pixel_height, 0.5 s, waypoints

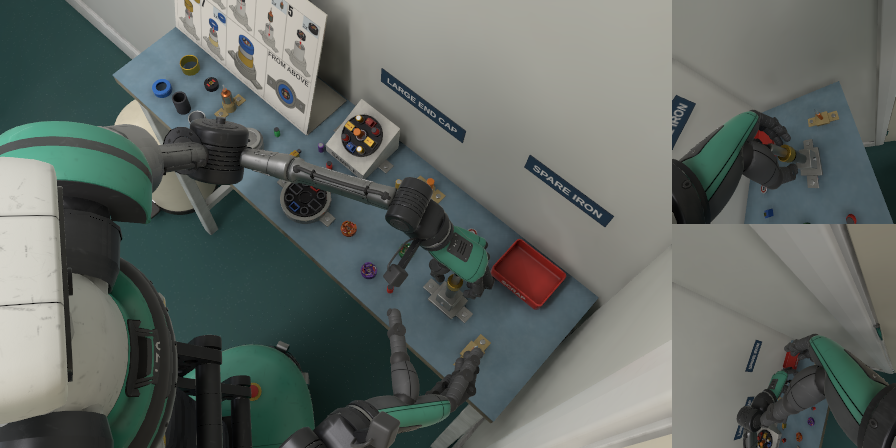R 95 788 203, 24 22 95, 84 44 -32, 96, tips 15 -12 123, 21 106 124, 4 106 125, -13 107 122, -28 104 102. L 169 1061 369, -1 100 1, -92 -1 39, 36, tips 15 -21 124, 23 -73 126, 6 -73 126, -10 -39 63, -21 -39 59. Base. Camera 1166, -3 91 41, 100 3 0

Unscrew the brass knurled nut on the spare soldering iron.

R434338378 L455280106499628501501t500500500i500500500m500500500r500499502l500500501 B500500500
